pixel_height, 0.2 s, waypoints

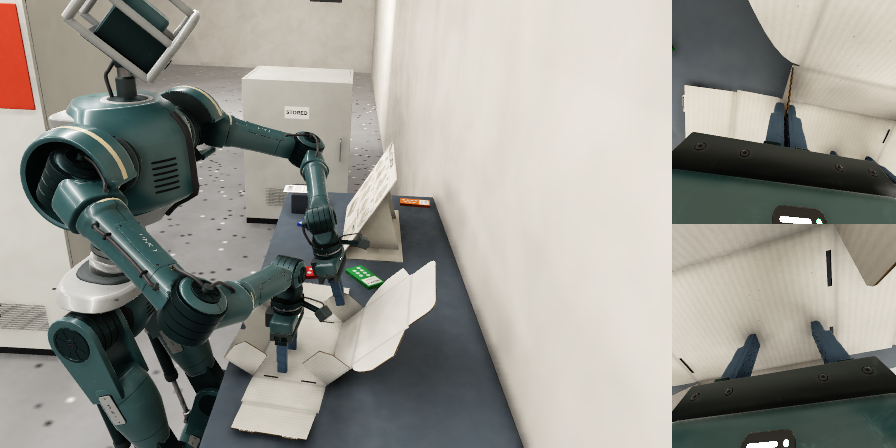R -79 738 959, 0 100 0, -17 0 -98, 71. L 36 683 1107, 25 97 -5, -19 0 -98, 3. Base. Camera 753, 2 40 92, 100 -4 0

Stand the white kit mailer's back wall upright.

R287359005499502500501 L330301061497502486497 B500500500
